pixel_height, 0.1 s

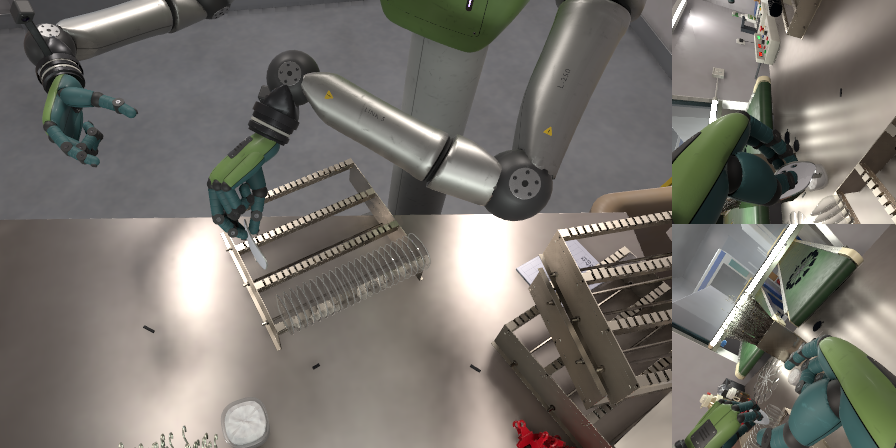R -323 549 531, 91 7 -42, -42 15 -89, 52, tips 15 1 124, 15 92 125, 6 44 74, -10 40 66, -21 39 59. L -128 634 430, 15 81 -57, 93 8 36, 1, tips 15 -38 124, 23 -54 125, 6 -55 125, -10 -43 56, -22 -42 51. Camera 840, 0 82 57, 100 0 0

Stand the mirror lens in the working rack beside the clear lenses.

R108134291500500500501t500500500m500500499r500500500l500500500 L251240168495497497499t502481493i498509497m500510495r500500500l501501500
